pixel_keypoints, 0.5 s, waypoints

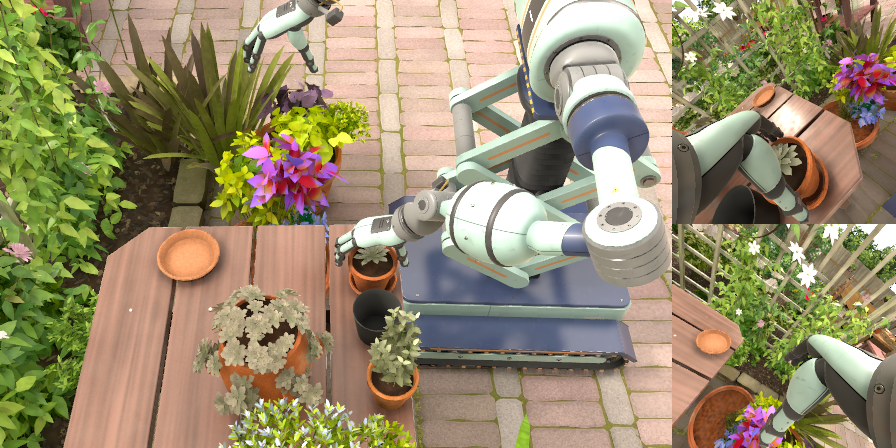R -101 -296 1267, 0 61 79, -100 -3 2, 96, tips 15 -12 123, 21 106 124, 4 106 125, -13 107 122. L 71 62 1282, 1 61 79, 98 17 -14, 96, tips 15 13 123, 21 -105 125, 4 -106 125, -13 -107 122. Camera 1738, 0 -61 -79

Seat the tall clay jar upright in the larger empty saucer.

R441183500476265500415263500 L540446450569519453506503454t500500500i500499500m500500500r500500500
